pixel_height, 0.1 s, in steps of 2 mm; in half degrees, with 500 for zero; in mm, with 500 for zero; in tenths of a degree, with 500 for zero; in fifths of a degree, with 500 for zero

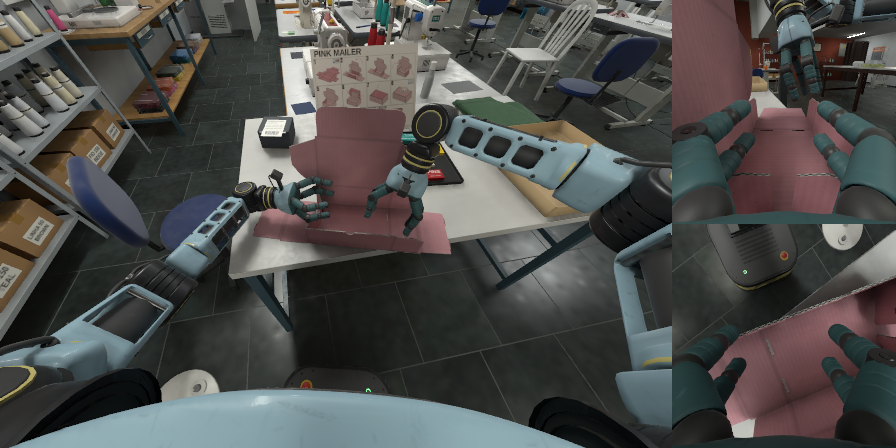R 128 424 337, -24 94 -25, -89 -11 44, 82, tips 18 -49 131, 19 49 131, -19 47 131, -19 -48 131. L -26 430 406, 99 -10 -11, -12 0 -99, 60, tips 18 38 131, 19 -38 131, -19 -38 132, -19 39 131. Base. Head 3 53. Camera 1336, 0 80 60, 100 0 0

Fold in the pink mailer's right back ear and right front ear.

R404211460490541517494t500503500i500498501m500500500r500501500 L326199451500500499501t500499500i500500500m500500499r500499500 B500500500 E500499
